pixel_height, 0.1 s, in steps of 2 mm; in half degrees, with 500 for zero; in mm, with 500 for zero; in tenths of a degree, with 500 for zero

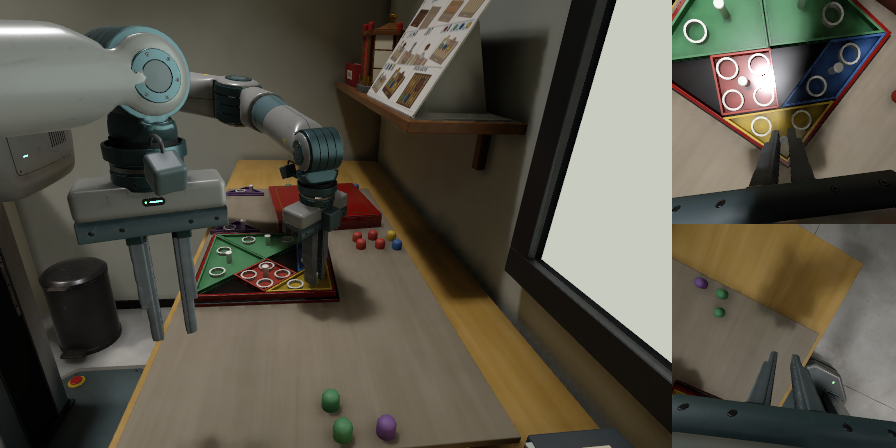R -170 277 344, 0 100 0, -90 0 -43, 22. L -28 400 656, -1 100 10, 61 -7 79, 13. Base. Camera 1247, 2 40 92, 100 -4 0

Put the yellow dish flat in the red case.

R173321485500500500500 L313274423500500500515 B500500500
